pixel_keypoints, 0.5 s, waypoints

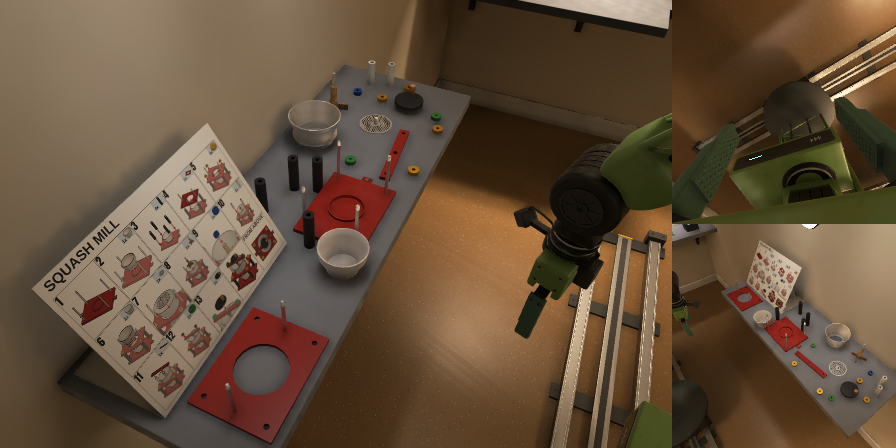R 318 126 834, -1 70 72, 68 -52 52, 103. Base. Camera 855, 1 -70 -72

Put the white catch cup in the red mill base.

R668517536644605559658580510 B500500500
